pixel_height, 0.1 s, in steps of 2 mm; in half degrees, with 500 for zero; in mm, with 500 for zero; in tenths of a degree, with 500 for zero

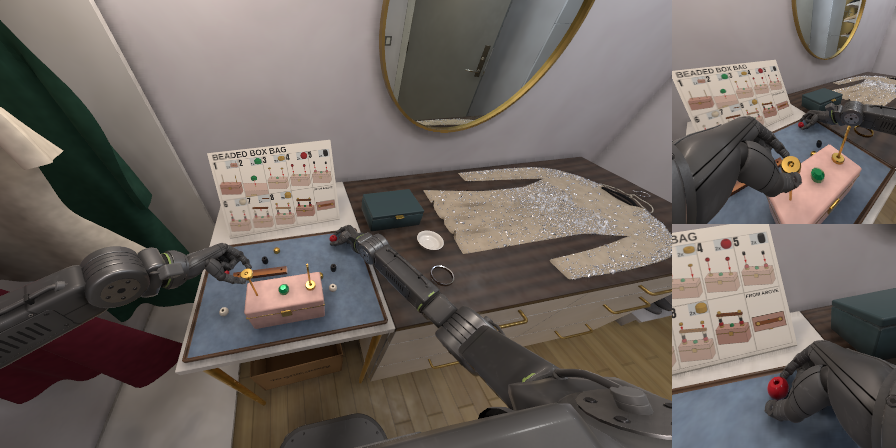R -5 601 529, -74 64 19, 25 0 97, 19, tips 13 17 105, 13 61 106, 5 36 62, -8 34 56, -18 33 50. L -199 418 270, 63 78 -4, -8 1 -100, 13, tips 13 -21 105, 13 -56 105, 6 -37 56, -8 -35 50, -18 -35 45. Base. Camera 1464, 0 71 71, 100 0 0

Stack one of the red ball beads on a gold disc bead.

R333238431500500500492t500505500i500493500m500500500r500500499l500500500 L246278510500500500487t500494499i501507498m500500500r500500500l500500500 B500500500
